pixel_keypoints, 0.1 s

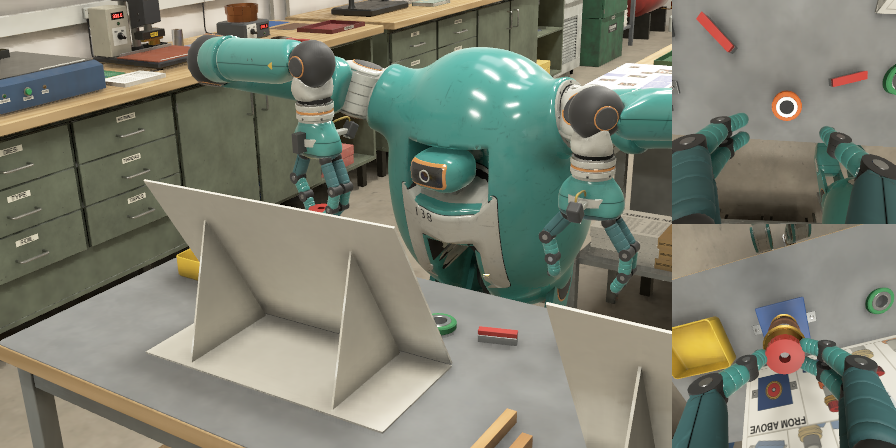R -25 -27 1420, 5 94 35, 69 22 -69, 33, tips 0 -25 145, 12 24 146, -12 24 146. L 359 70 1248, 5 93 35, -82 -17 55, 78, tips 0 48 145, 12 -47 147, -12 -47 147. Base. Camera 637, -5 -93 -35

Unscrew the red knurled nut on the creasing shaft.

R481367500474473492496475508t500524491i500482494m500482494 L752453500714562501783583499t500500500i500500500m500500500 B500500500
